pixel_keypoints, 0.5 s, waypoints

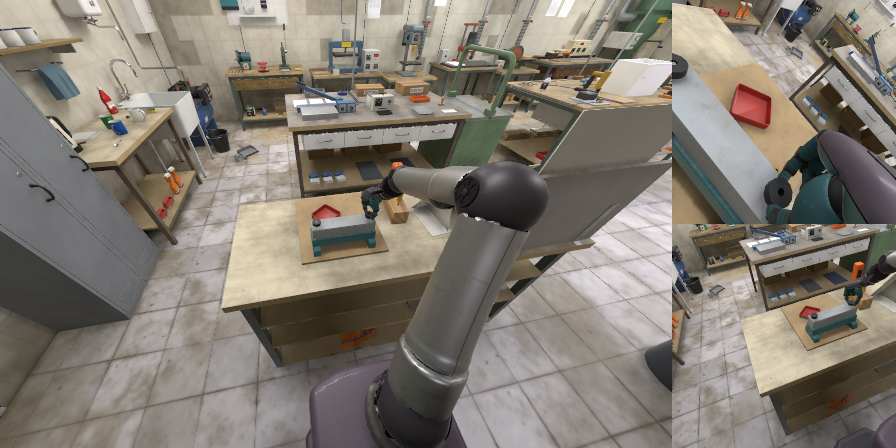R 124 -40 843, 2 72 69, -47 -60 65, 14, tips 14 26 124, 15 65 125, 6 45 63, -10 42 56, -22 41 51. Base. Camera 708, 0 -72 -69

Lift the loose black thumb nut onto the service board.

R536443496534483511529483483t502512497i502486495m500500501r500500500l501500500 B500500500
